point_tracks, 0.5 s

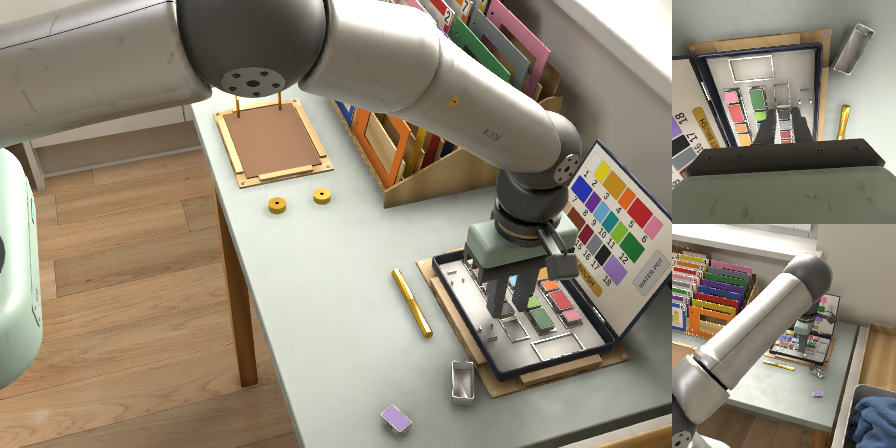R 201 92 932, 0 74 67, -95 21 -23, 22. Base. Camera 726, 0 -74 -67
0: (522.9, 226.1, 0.852)
1: (522.8, 297.4, 0.937)
2: (490.2, 305.6, 0.928)
base: (0.000, 0.000, 0.000)

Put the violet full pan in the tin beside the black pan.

0: (496.1, 237.2, 0.807)
1: (500.6, 308.2, 0.896)
2: (462.3, 322.7, 0.880)
